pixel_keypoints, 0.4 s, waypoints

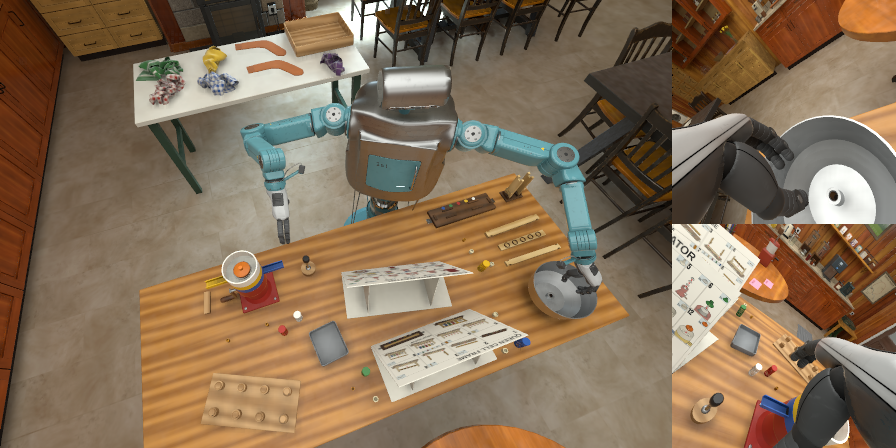R -166 -4 1036, 2 49 87, 7 87 -49, 96, tips 15 -27 114, 21 120 115, 5 121 116. L 848 216 1101, 1 49 87, -75 -57 33, 38, tips 15 -20 124, 24 -73 125, 6 -73 125. Base. Camera 1233, -2 -49 -87

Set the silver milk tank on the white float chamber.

R444467500t500500500m500500500 L732590606704596597721612595t500500500i500500500m500500500 B500500500
